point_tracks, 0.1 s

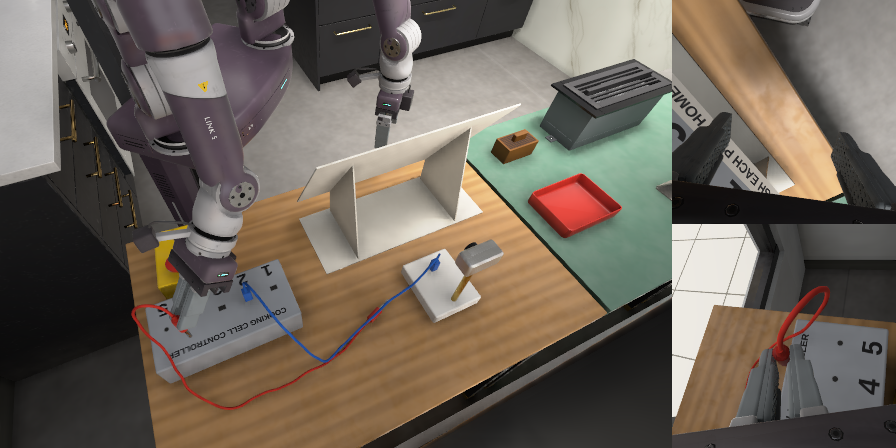R -232 141 573, -39 88 28, -71 -48 52, 13. L 123 -227 912, -1 59 80, 32 -76 57, 94. Base. Camera 720, 1 -60 -80
0: (206.4, 248.0, 0.540)
1: (188.7, 321.9, 0.565)
2: (177.9, 308.7, 0.582)
10: (392.2, 86.1, 0.816)
11: (390.9, 115.9, 0.945)
12: (379.4, 144.8, 0.880)
base: (0.000, 0.000, 0.000)

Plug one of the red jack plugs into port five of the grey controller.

0: (200.4, 257.8, 0.557)
1: (177.7, 320.5, 0.595)
2: (171.6, 311.8, 0.604)
10: (392.1, 86.1, 0.816)
11: (390.9, 116.0, 0.944)
12: (379.4, 144.9, 0.880)
